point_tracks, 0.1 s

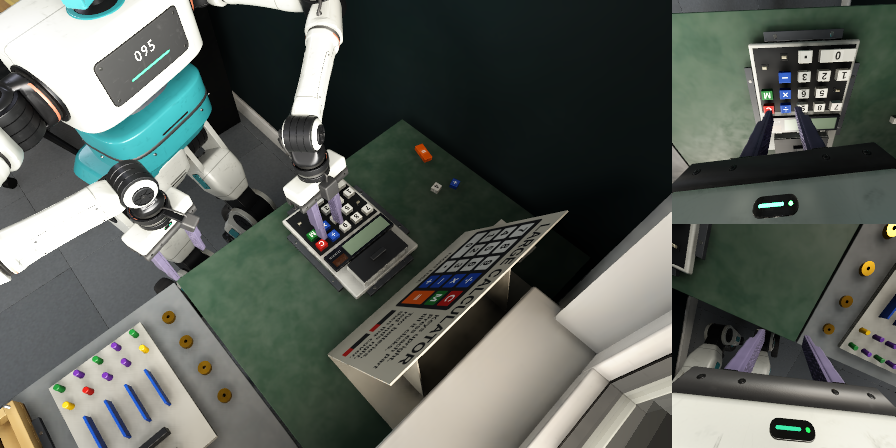R -311 72 927, 4 52 85, -52 74 -43, 70. L -14 3 977, 17 62 77, 67 -64 37, 41. Base. Camera 905, -3 -52 -85
0: (163.7, 228.0, 0.825)
1: (199.0, 241.3, 0.947)
2: (170.0, 274.8, 0.908)
10: (317.6, 187.0, 0.885)
11: (337.9, 215.5, 0.988)
12: (318.9, 233.4, 0.966)
base: (0.000, 0.000, 0.000)

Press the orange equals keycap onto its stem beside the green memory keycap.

0: (163.9, 228.1, 0.825)
1: (199.1, 241.4, 0.947)
2: (170.1, 274.9, 0.908)
10: (338.2, 171.4, 0.902)
11: (356.3, 194.0, 1.017)
12: (336.5, 222.2, 0.979)
